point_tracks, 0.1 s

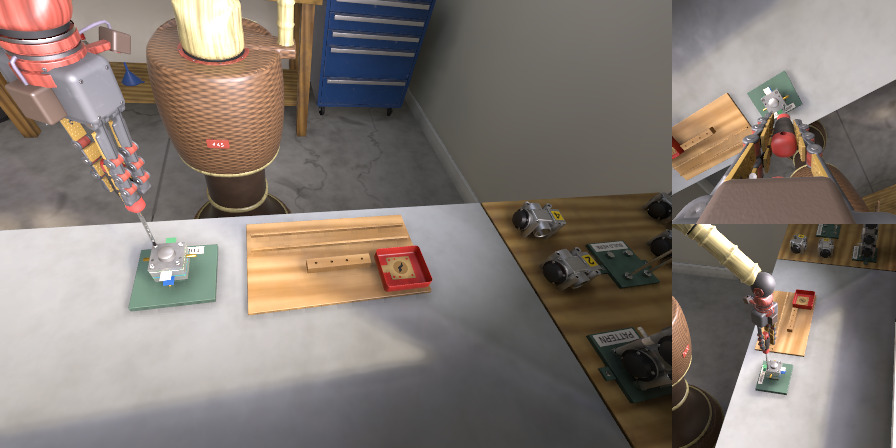R -312 -61 450, -14 61 78, -95 -31 7, 30. Camera 601, 13 -62 -77
0: (77.7, 105.5, 0.357)
1: (135.0, 186.1, 0.448)
2: (103.6, 175.8, 0.452)

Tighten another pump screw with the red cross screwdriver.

0: (76.4, 106.2, 0.358)
1: (124.6, 190.0, 0.443)
2: (113.4, 173.3, 0.460)
